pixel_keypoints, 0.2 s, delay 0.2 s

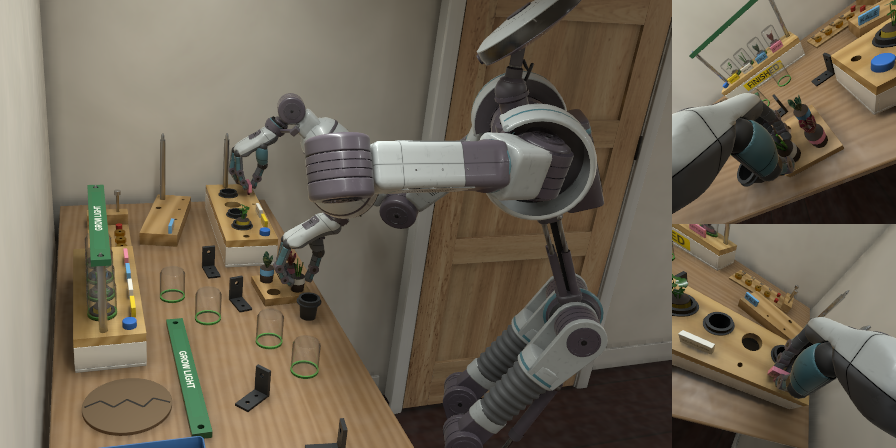R -259 -123 2146, -9 91 40, -98 0 -22, 4, tips 21 44 153, 34 68 155, 9 70 154. L -89 125 1754, -9 92 39, 93 -7 37, 29, tips 21 -35 153, 34 -83 155, 9 -84 154. Base. Camera 1732, 9 -91 -39

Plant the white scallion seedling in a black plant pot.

R414387503414444503409443503t502511497i498494498m499494498 L466508500469574498457576502t501494499i499505499m500502500 B500500500
